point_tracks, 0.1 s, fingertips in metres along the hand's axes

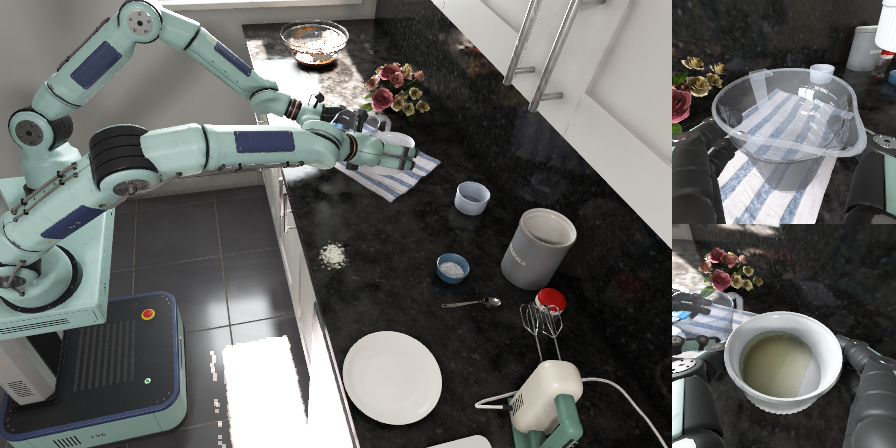R 124 -180 1188, 57 -9 82, 79 34 -51, 118, tips 0 -71 177, 15 71 179, -15 68 178. L 54 -259 1418, 91 35 22, -10 71 -70, 109, tips 0 69 177, 15 -64 178, -15 -62 178. Camera 913, 6 -70 -71
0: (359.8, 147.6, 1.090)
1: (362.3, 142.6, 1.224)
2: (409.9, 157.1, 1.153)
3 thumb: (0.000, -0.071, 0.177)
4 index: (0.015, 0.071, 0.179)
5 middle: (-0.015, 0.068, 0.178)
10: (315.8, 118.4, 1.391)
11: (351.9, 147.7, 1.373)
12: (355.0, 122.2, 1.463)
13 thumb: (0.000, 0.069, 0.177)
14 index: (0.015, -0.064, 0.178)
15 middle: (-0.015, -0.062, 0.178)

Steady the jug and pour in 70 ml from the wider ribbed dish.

0: (357.5, 128.1, 1.108)
1: (361.7, 132.4, 1.241)
2: (404.7, 137.3, 1.173)
3 thumb: (0.000, -0.039, 0.177)
4 index: (0.015, 0.046, 0.180)
5 middle: (-0.015, 0.040, 0.178)
10: (315.7, 118.4, 1.391)
11: (351.8, 147.5, 1.373)
12: (354.9, 122.3, 1.462)
13 thumb: (0.000, 0.068, 0.177)
14 index: (0.015, -0.063, 0.178)
15 middle: (-0.015, -0.061, 0.178)
